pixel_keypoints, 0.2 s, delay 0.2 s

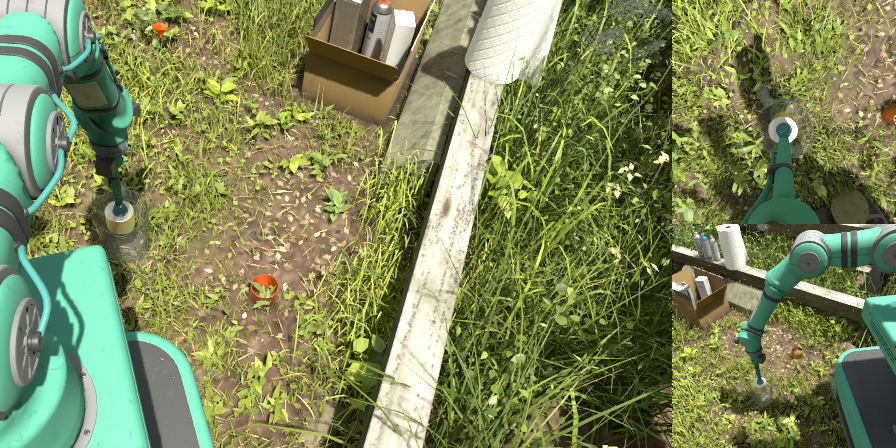R -470 -28 1331, -18 59 79, 97 22 6, 0. Camera 1257, 15 -59 -79

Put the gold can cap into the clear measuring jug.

R283463550286510547295513547
